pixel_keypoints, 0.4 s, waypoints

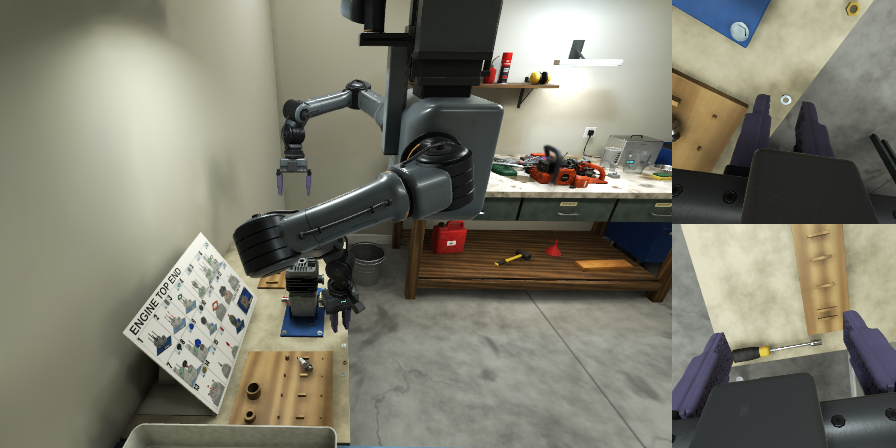R -155 -120 1247, 0 98 22, -100 -1 2, 94. L 12 291 966, 0 89 46, 94 -16 31, 24. Base. Camera 772, 0 -89 -46

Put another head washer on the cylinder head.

R457402500 L506620513512663515499671510
